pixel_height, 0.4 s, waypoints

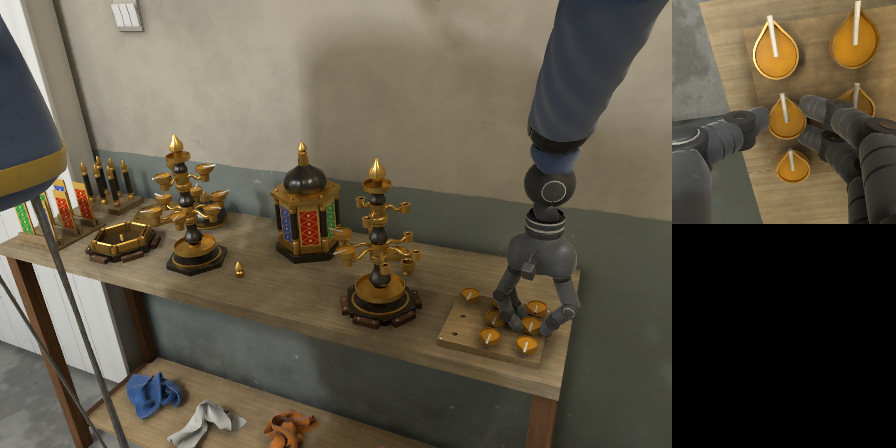R 317 604 805, 0 100 0, -79 0 61, 24, tips 0 -24 176, 15 23 177, -15 24 177. Camera 643, -3 44 90, 100 6 0

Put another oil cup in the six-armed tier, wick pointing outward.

R533310061500500500485t500518493i500486495m500486495
